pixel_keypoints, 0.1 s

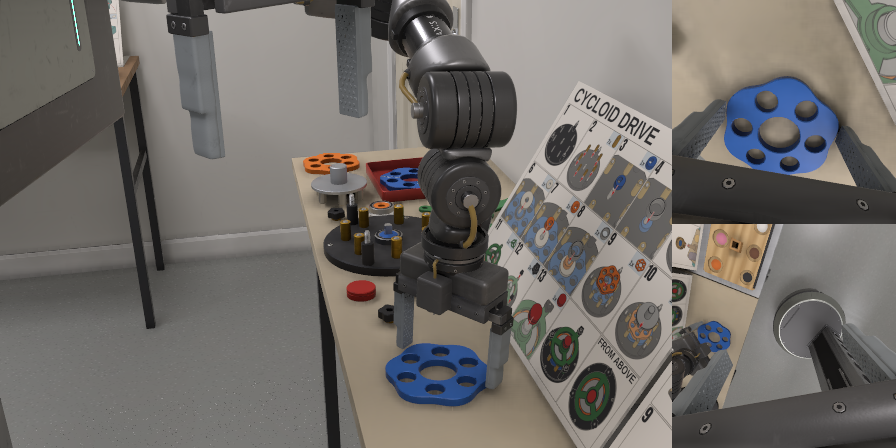R -33 -70 519, 5 92 38, -74 29 -61, 110. L 126 148 904, 1 91 42, 75 27 -60, 110. Base. Camera 511, -5 -92 -38

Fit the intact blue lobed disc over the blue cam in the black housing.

R435096499 L614553503659726502562664502 B500500500
